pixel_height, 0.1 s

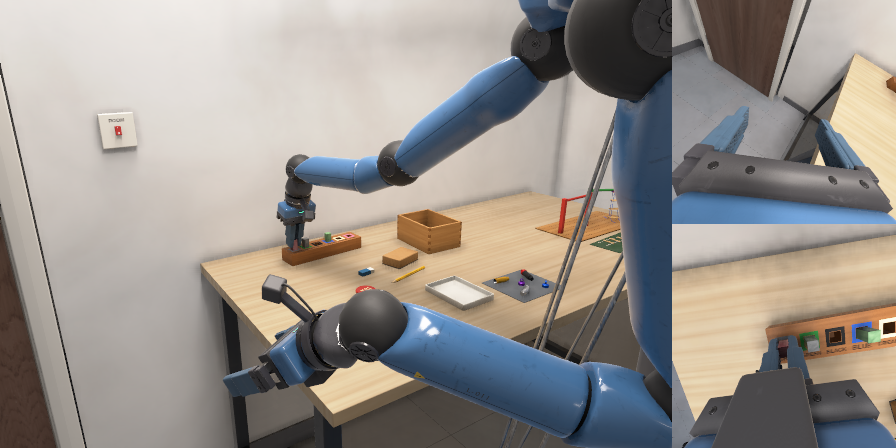R -130 468 1291, -14 97 22, 83 0 56, 14. L -112 388 582, -66 54 53, 56 -12 82, 94. Base. Camera 530, -1 31 95, 100 2 0

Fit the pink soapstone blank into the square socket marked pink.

R293232086500500500494 L261360143 B500500500
